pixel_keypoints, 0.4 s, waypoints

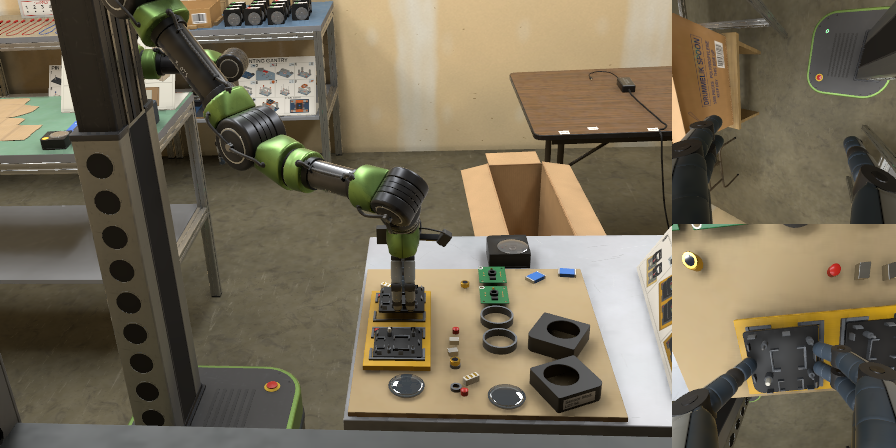R 125 123 1467, 6 89 45, -10 45 -89, 61, tips 0 -38 145, 12 39 147, -12 40 147. L -241 -198 2161, 39 84 38, -91 30 27, 126, tips 0 75 145, 12 -74 147, -12 -74 147. Base. Camera 1762, -6 -89 -45

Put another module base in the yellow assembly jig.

R563515498566588494564617503t500523495i500481497m500481497 L390329500 B500500500
